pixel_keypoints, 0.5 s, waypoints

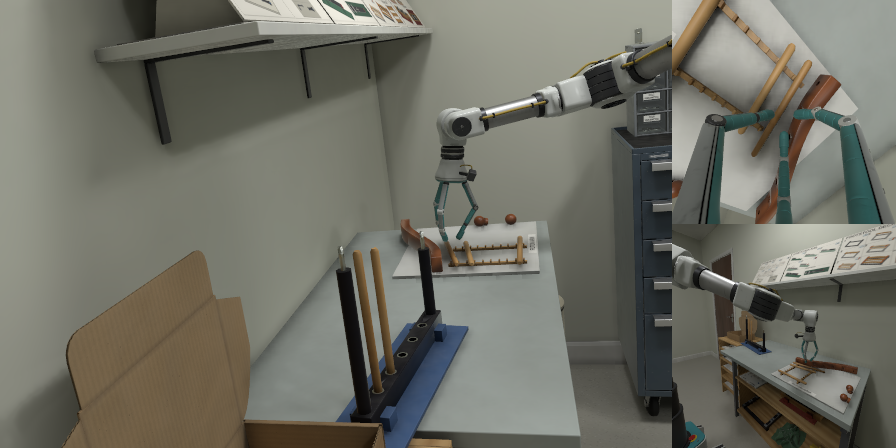R 299 30 1648, 0 97 22, -100 -1 6, 34, tips 0 -23 200, 20 12 199, -20 12 200. Base. Camera 560, -14 -96 -25

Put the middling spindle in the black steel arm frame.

R613473506620540505603539505t500500500i500500500m500500500
